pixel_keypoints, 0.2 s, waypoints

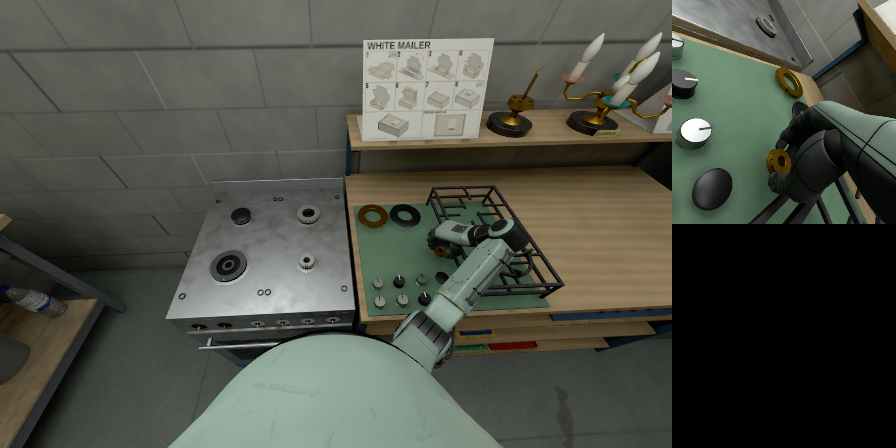R 377 93 852, 14 55 82, -61 -60 51, 35, tips 19 29 148, 31 84 150, 8 82 149, -13 50 69. Base. Head -1 50. Camera 1641, 0 -64 -77

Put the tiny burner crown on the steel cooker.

R609510496606542501597531492t503529492i498483496m500486495r500502499 B500500500
